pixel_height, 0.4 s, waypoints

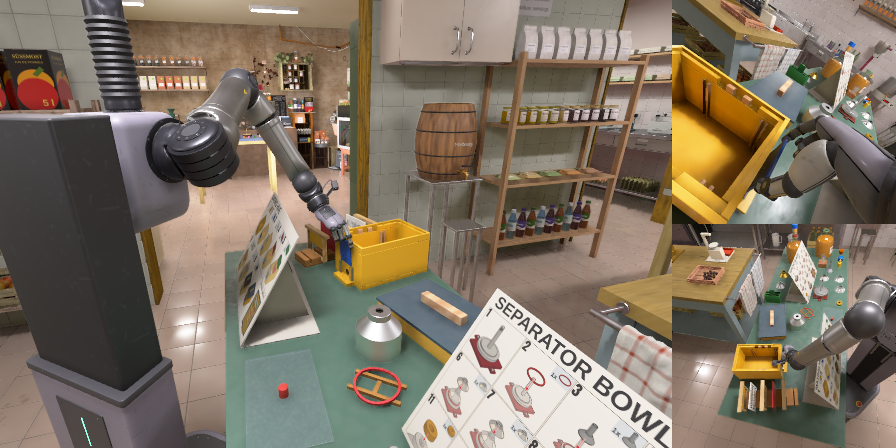R 20 389 926, 31 94 17, 48 0 -88, 38, tips 12 4 104, 12 73 105, 5 37 55, -8 35 49. Base. Camera 517, 0 34 94, 100 1 0

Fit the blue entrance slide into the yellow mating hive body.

R344244116500500499485t500508500i500492500m500500500r500499501 B500500500
